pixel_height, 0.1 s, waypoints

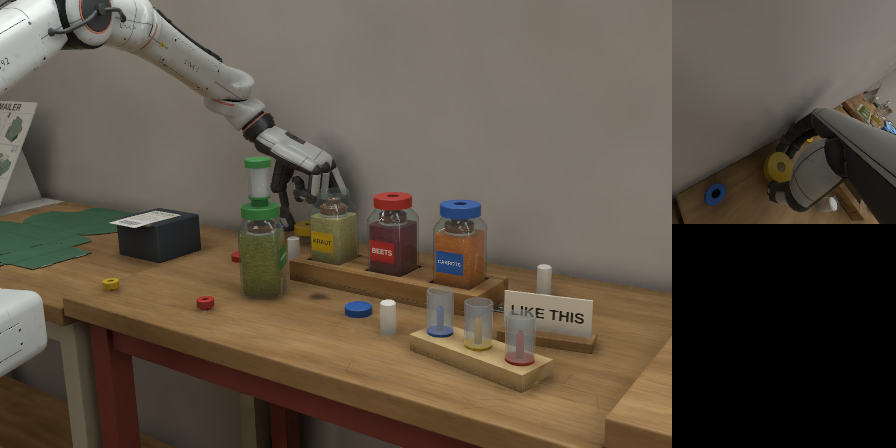R -59 351 1451, 3 100 1, 99 -3 -12, 51, tips 21 28 177, 34 99 178, 9 100 178, -14 57 86, -30 57 78. Base. Camera 393, -1 24 97, 100 3 0

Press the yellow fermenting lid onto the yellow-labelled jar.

R310208069500484500486t501518497i499492498m500491498r500501497l500501498 B500500500
